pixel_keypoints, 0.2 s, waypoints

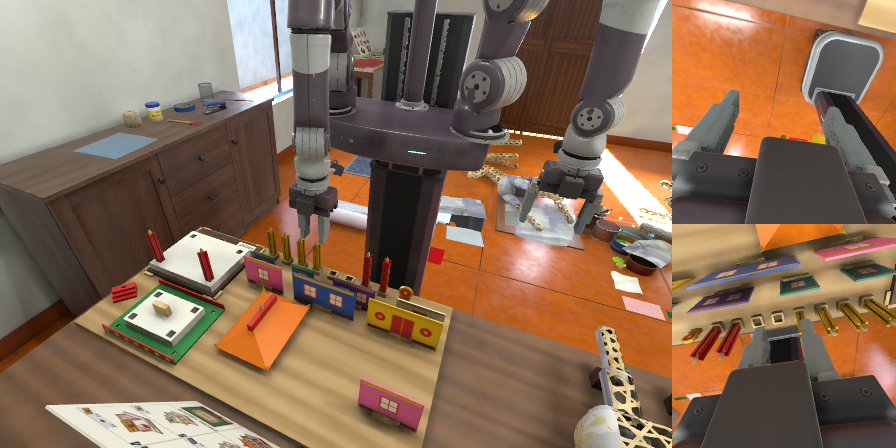R -50 24 772, -1 82 57, -91 -25 34, 37. L 457 -7 713, 0 82 57, -91 -24 34, 94. Base. Camera 1384, 1 -82 -58

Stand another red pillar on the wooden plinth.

R505451509516523508494513508 L735417500683484500743503500 B500500500
